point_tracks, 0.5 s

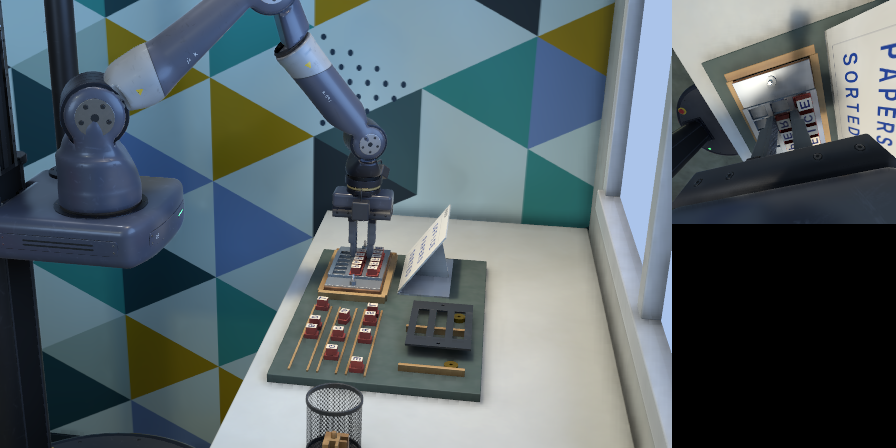R 50 51 1903, -2 93 36, 99 7 -14, 21. Base. Camera 785, 2 -93 -36
0: (362.5, 190.5, 1.860)
1: (350.3, 248.4, 1.906)
2: (371.5, 250.0, 1.900)
base: (0.000, 0.000, 0.000)

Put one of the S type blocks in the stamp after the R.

0: (363.4, 179.8, 1.836)
1: (349.9, 238.7, 1.882)
2: (373.5, 240.4, 1.876)
